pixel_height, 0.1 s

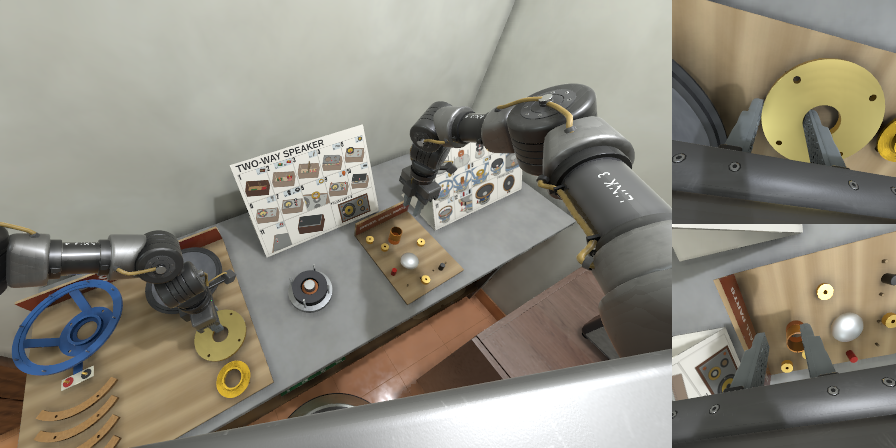R 229 631 554, 1 100 1, 50 0 -86, 36. L -317 732 252, 0 100 0, 48 0 -88, 45. Base. Camera 763, 0 79 61, 100 0 0

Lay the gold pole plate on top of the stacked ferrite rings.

R411206132 L214318031500500500490 B500500500
